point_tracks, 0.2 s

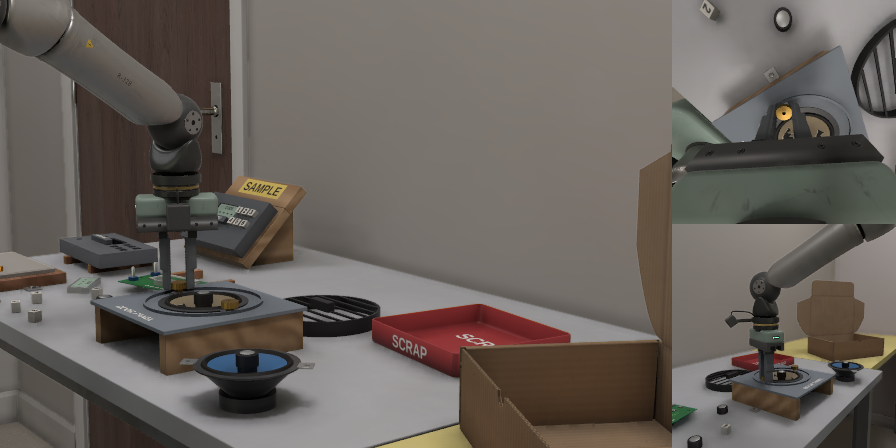R -222 79 1578, 0 99 16, 98 -3 19, 21. Camera 408, 0 -99 -16
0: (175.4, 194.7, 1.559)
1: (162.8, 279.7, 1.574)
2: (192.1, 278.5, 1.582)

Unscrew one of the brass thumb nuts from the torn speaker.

0: (175.6, 194.8, 1.559)
1: (171.4, 280.1, 1.572)
2: (184.0, 278.3, 1.584)
